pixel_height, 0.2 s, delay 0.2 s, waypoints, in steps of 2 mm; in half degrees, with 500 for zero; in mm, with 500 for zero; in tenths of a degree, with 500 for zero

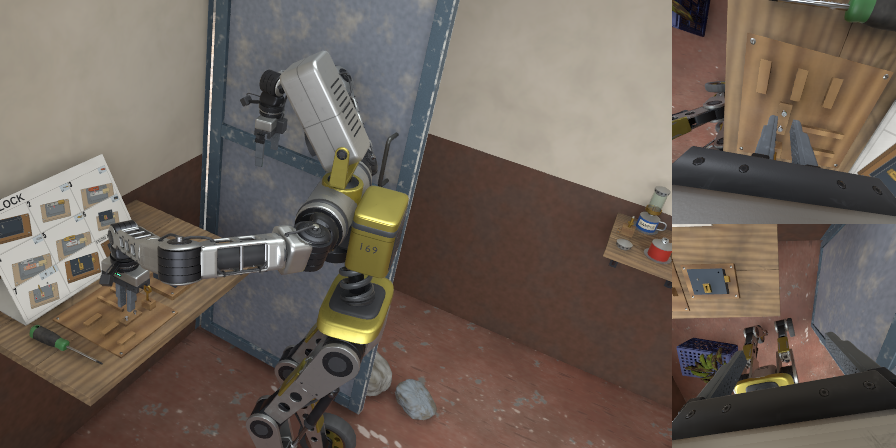R -74 853 1692, 0 100 0, 28 0 96, 110. L -368 1119 1298, 0 100 0, -88 0 47, 19. Base. Camera 2005, 8 53 85, 99 -14 0

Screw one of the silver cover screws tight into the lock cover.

R266153576 L126309433500500499500 B499500500
